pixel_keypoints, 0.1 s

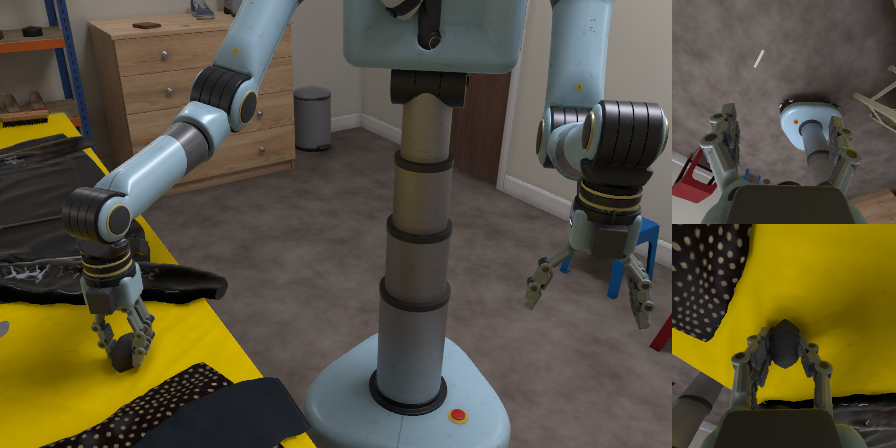R -313 193 878, 1 89 46, -100 -2 6, 30. L 305 109 725, 0 89 45, -98 -10 20, 104. Camera 1304, 0 -89 -45

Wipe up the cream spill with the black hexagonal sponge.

R290588507318689507289687506 L763501500
